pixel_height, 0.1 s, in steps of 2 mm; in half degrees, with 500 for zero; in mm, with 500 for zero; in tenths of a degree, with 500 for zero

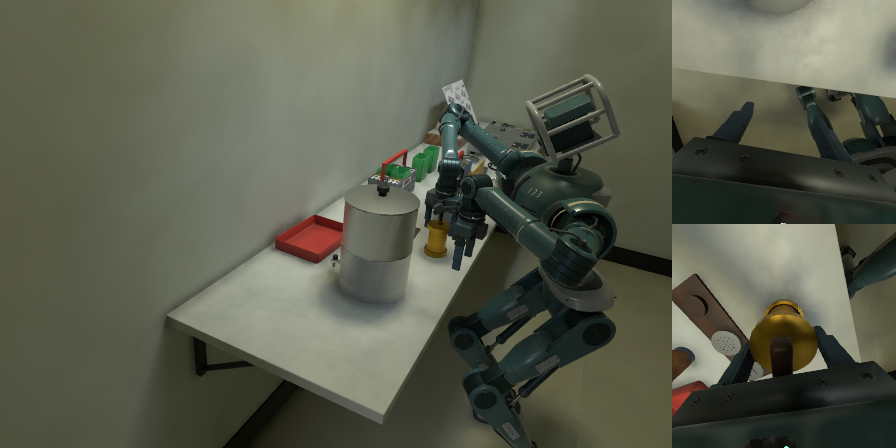R 384 679 1412, 0 100 0, 76 0 -65, 79. L 383 626 1119, 0 100 0, 56 0 83, 81. Base. Camera 1574, 3 44 90, 100 -6 0

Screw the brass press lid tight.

R438231440500500500489 L461258473500500500500 B500500500
